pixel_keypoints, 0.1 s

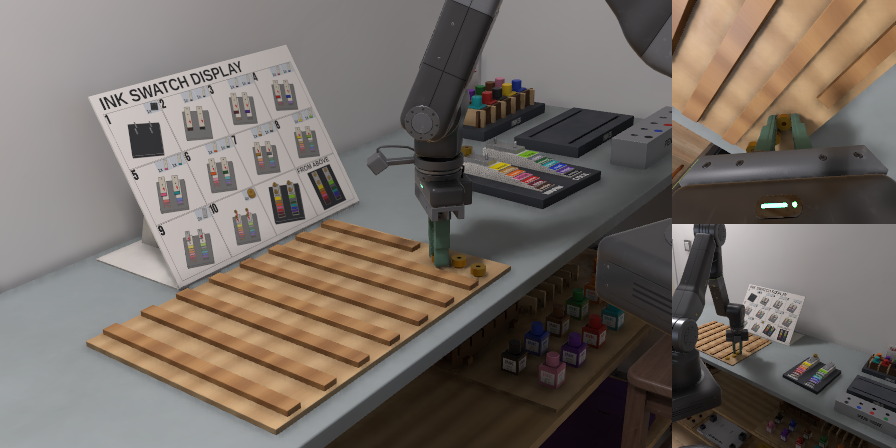R 150 43 1330, 4 93 37, -13 -36 92, 20. Base. Camera 566, -4 -93 -37

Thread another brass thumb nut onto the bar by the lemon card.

R601424500602545507600536493 B500500500
